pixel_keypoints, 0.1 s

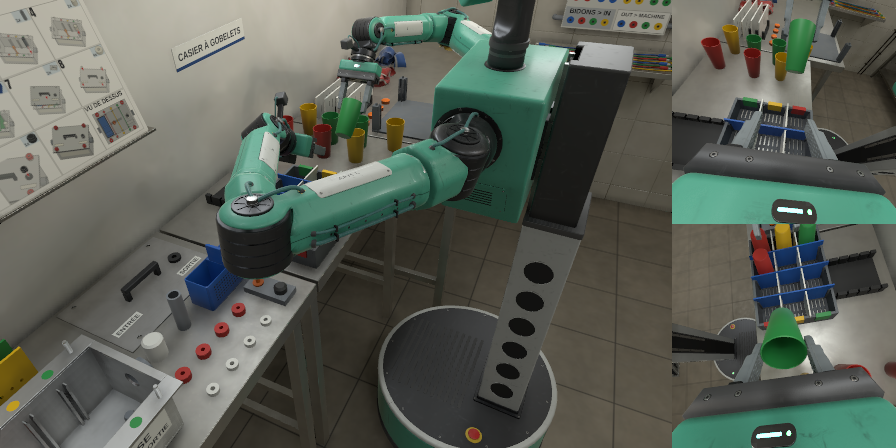R 45 -328 1300, -21 97 10, -90 -23 36, 59. L -69 -188 1153, 39 -2 92, 90 23 -37, 64. Base. Camera 1618, -4 -79 -61

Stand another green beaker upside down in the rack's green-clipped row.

R520264505520327492497322489 L445378506484381502455372502 B500500500
